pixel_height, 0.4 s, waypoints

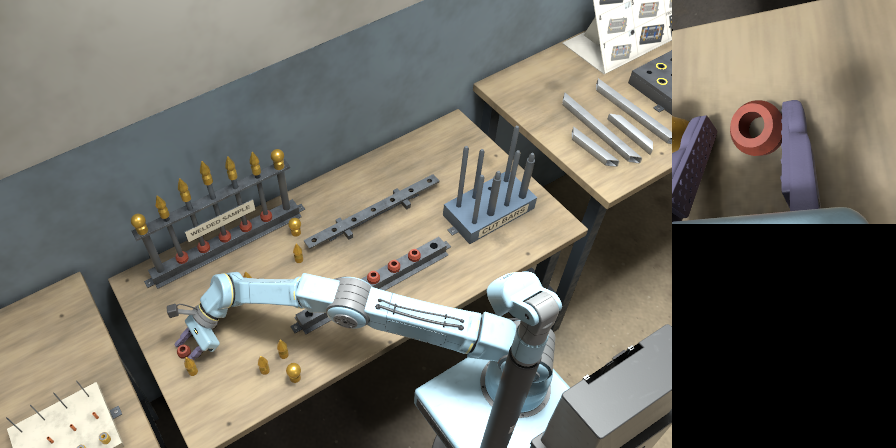R -479 1547 834, -68 57 -45, -55 0 83, 47. Base. Camera 1562, -4 79 61, 100 6 0

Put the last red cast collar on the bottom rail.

R180343015500501500453 B500500500
